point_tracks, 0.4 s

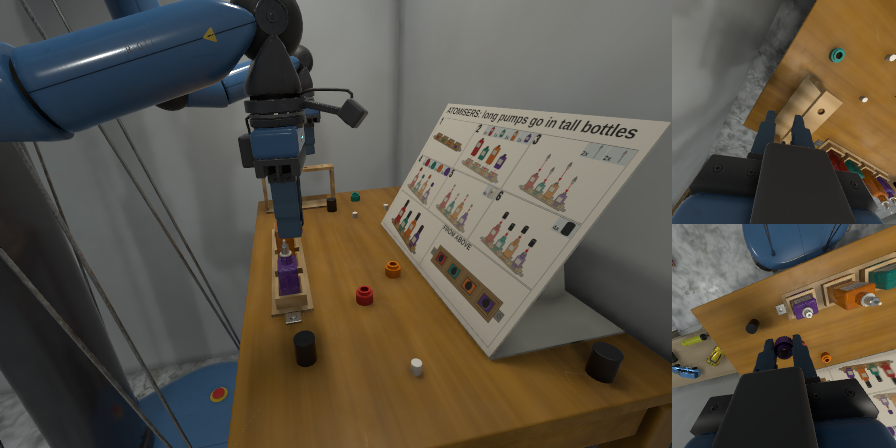R -59 -2 418, 6 92 39, -2 -39 92, 25. L -83 -212 908, 6 92 40, 55 30 -78, 26. Base. Camera 315, -5 -92 -40
0: (278.1, 126.4, 0.371)
1: (288.0, 228.8, 0.397)
2: (291.9, 215.2, 0.439)
10: (301.4, 103.3, 0.860)
11: (309.5, 149.4, 0.890)
12: (301.8, 147.4, 0.925)
base: (0.000, 0.000, 0.000)

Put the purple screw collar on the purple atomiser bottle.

0: (268.9, 135.0, 0.416)
1: (281.3, 222.3, 0.455)
2: (279.5, 217.1, 0.474)
